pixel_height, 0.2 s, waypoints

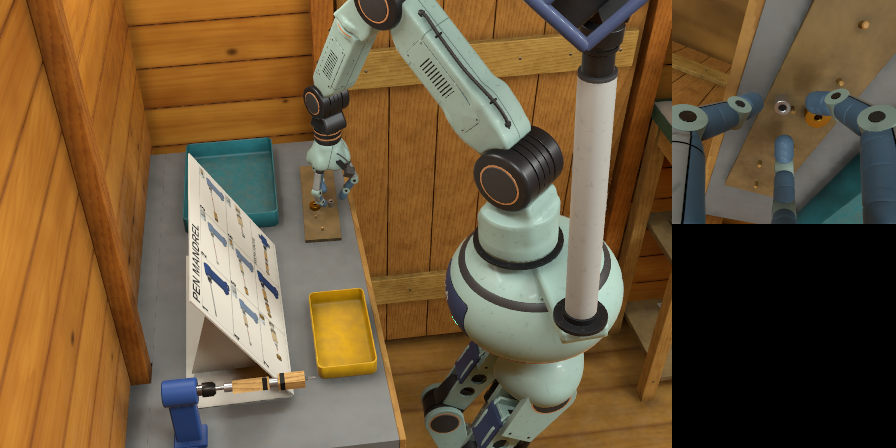R -48 1176 1553, -1 100 0, -100 -1 -1, 40, tips 0 -27 147, 24 14 147, -24 14 147. Base. Camera 1219, -2 63 78, 100 3 0

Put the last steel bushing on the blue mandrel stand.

R329195038500498500493t500505499i495497499m504497499 B500500500
